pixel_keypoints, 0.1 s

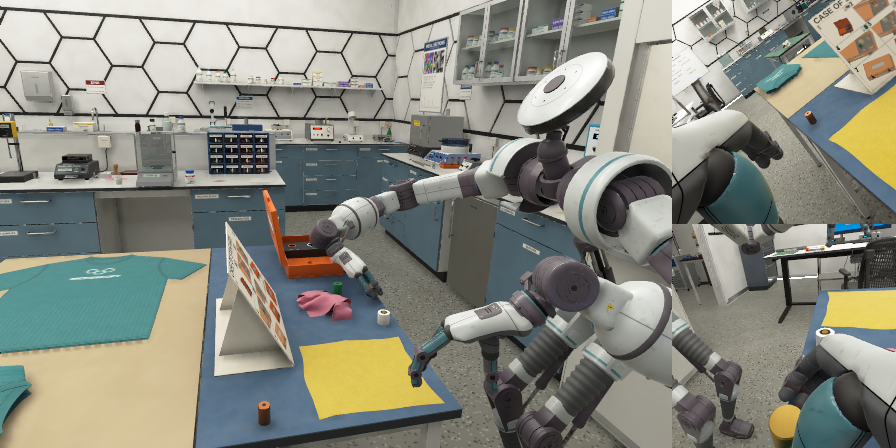R 127 216 1479, 58 73 36, 23 28 -93, 62, tips 21 17 153, 30 99 155, 6 99 154. L 213 276 774, -21 94 27, 98 19 9, 119, tips 22 14 152, 30 -130 154, 6 -130 154. Base. Camera 1445, 3 -96 -28

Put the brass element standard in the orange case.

R516557500532586497538600504t500505500i500497500m500497500 L636640500
